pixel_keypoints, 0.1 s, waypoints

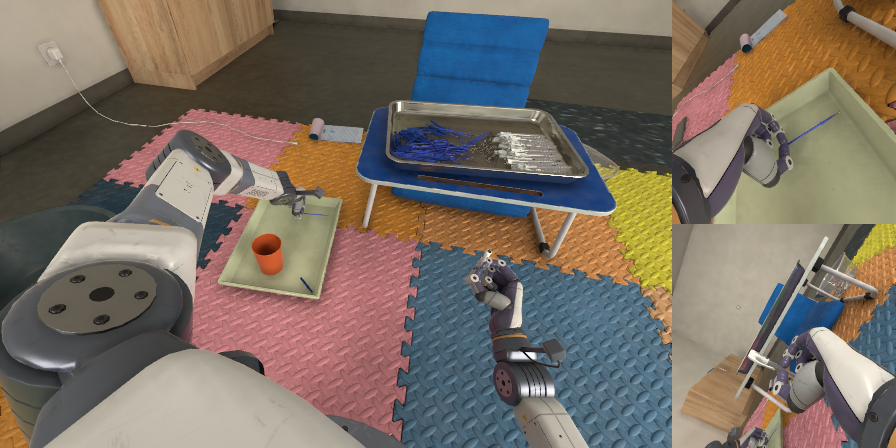R 287 83 645, -61 -69 38, 78 -47 41, 0, tips 19 36 106, 20 54 108, 6 45 62, -10 43 56, -22 42 51. L -115 -31 1016, 4 69 72, -10 72 -69, 0, tips 18 -39 106, 20 -52 107, 6 -44 64, -10 -41 58, -22 -41 52. Base. Head 42 46. Camera 735, 0 -70 -72

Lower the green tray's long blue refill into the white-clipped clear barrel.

R685626500634562500640555500t502512494i501490493m500499501r500500500l500500500 L458440492462487493463481493t500496498i500502499m500500500r499499499l501501500 B500500500 E498500
